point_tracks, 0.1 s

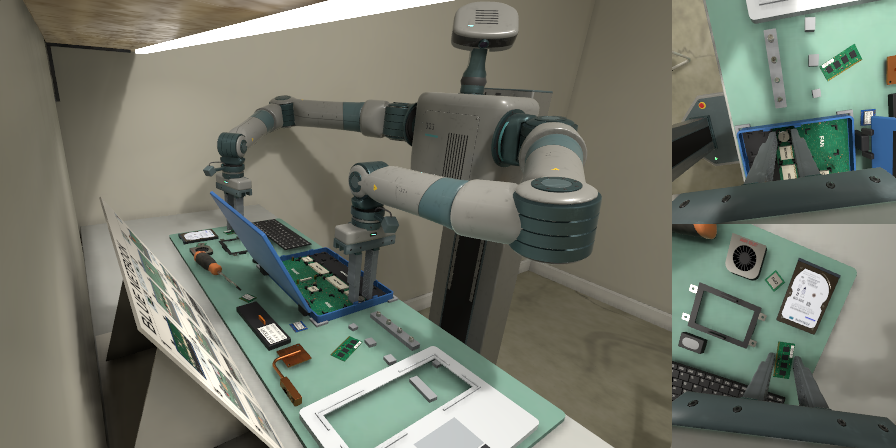R -319 13 1211, -6 94 34, -72 -27 64, 35. L 54 156 846, -6 94 34, -83 15 -54, 26. Base. Camera 462, 6 -94 -34
0: (232.7, 190.2, 1.170)
1: (238.7, 229.5, 1.193)
2: (229.2, 224.6, 1.228)
10: (363.8, 243.5, 0.805)
11: (350.8, 296.3, 0.833)
12: (367.6, 291.1, 0.858)
base: (0.000, 0.000, 0.000)

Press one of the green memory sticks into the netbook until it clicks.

0: (232.8, 190.8, 1.171)
1: (235.9, 228.6, 1.205)
2: (232.4, 226.8, 1.218)
10: (363.9, 241.5, 0.803)
11: (350.9, 294.4, 0.831)
12: (367.7, 289.3, 0.856)
